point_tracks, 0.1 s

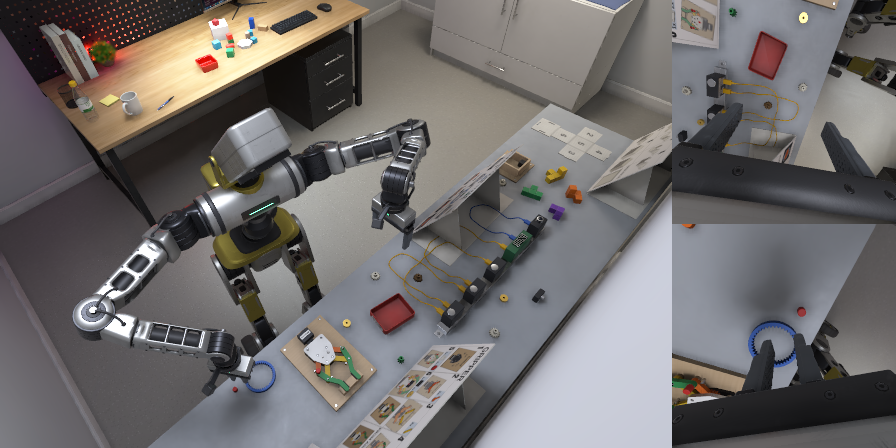R -270 429 1220, 5 63 78, -98 -13 17, 24. L 151 27 1196, 4 62 78, -69 -54 48, 95. Base. Camera 1303, -5 -63 -78
0: (228.1, 359.8, 1.127)
1: (246.1, 377.9, 1.216)
2: (231.2, 374.8, 1.224)
10: (392.8, 204.0, 1.102)
11: (374.8, 221.4, 1.223)
12: (406.3, 244.6, 1.168)
base: (0.000, 0.000, 0.000)

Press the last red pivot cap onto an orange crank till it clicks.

0: (218.5, 363.4, 1.133)
1: (236.6, 381.5, 1.222)
2: (222.1, 377.5, 1.231)
10: (392.8, 203.9, 1.102)
11: (374.9, 221.4, 1.223)
12: (406.4, 244.6, 1.168)
